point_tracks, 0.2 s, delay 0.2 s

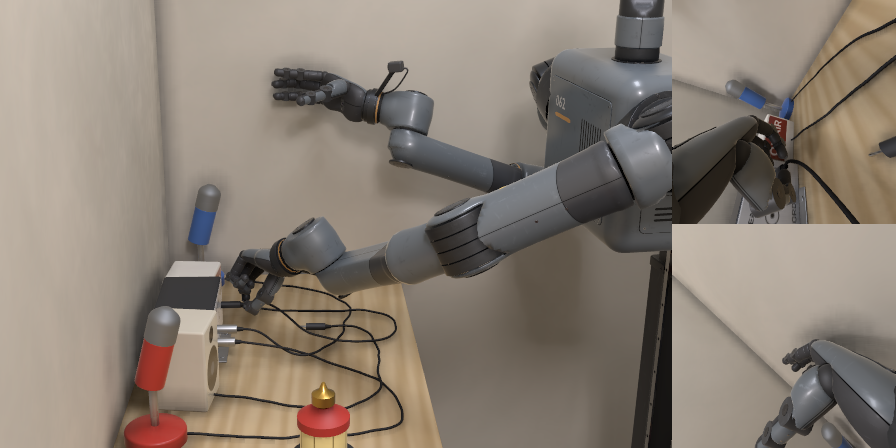R -80 -242 1772, -92 9 -38, -38 -45 81, 96, tips 17 -13 122, 29 106 124, 6 107 125, -18 107 121. L -164 141 1724, -54 81 24, 38 49 -78, 6, tips 18 -31 107, 25 -62 109, 6 -44 75, -13 -40 66. Camera 735, 0 -95 -32
0: (351.6, 85.6, 1.818)
1: (302.1, 99.5, 1.725)
2: (279.8, 77.8, 1.819)
3: (0.017, -0.013, 0.122)
4: (0.029, 0.106, 0.124)
5: (0.006, 0.107, 0.125)
6: (-0.018, 0.107, 0.121)
10: (277.3, 248.7, 1.695)
11: (243.3, 307.6, 1.714)
12: (238.8, 299.4, 1.734)
13: (0.018, -0.031, 0.107)
14: (0.025, -0.062, 0.109)
15: (0.006, -0.044, 0.075)
16: (-0.013, -0.040, 0.066)

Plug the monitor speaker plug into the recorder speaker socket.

0: (351.6, 85.6, 1.817)
1: (302.1, 99.5, 1.725)
2: (279.8, 77.7, 1.818)
10: (304.7, 235.8, 1.685)
11: (268.7, 294.2, 1.704)
12: (264.1, 285.5, 1.726)
13: (0.017, -0.029, 0.107)
14: (0.025, -0.063, 0.109)
15: (0.006, -0.044, 0.074)
